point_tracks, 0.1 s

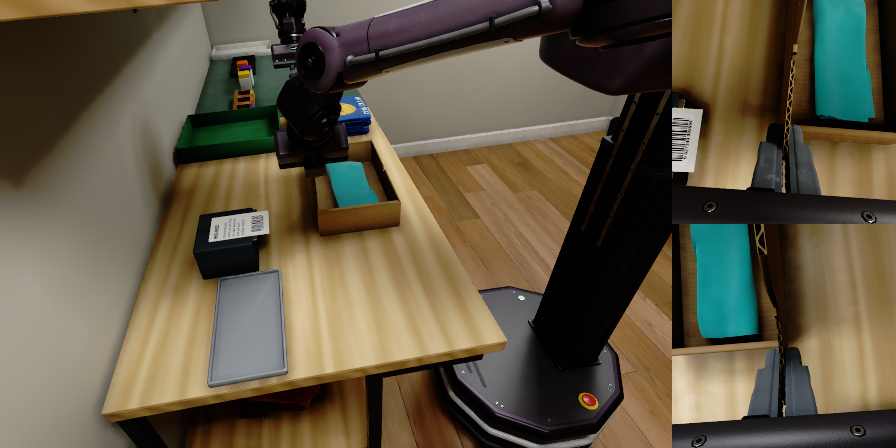R -88 -317 984, 11 97 21, -99 13 -7, 2. L -41 -97 718, -3 26 96, 99 -13 6, 2. Base. Camera 548, -6 -78 -62
0: (293.0, 43.5, 0.958)
1: (304.1, 94.6, 0.984)
2: (295.2, 95.6, 0.983)
10: (310.3, 138.2, 0.603)
11: (318.5, 168.6, 0.719)
12: (306.3, 170.1, 0.718)
base: (0.000, 0.000, 0.000)

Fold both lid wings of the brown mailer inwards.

0: (300.6, 43.0, 0.960)
1: (307.3, 94.7, 0.984)
2: (298.0, 94.9, 0.985)
10: (325.2, 137.6, 0.607)
11: (323.6, 168.5, 0.723)
12: (311.3, 170.7, 0.718)
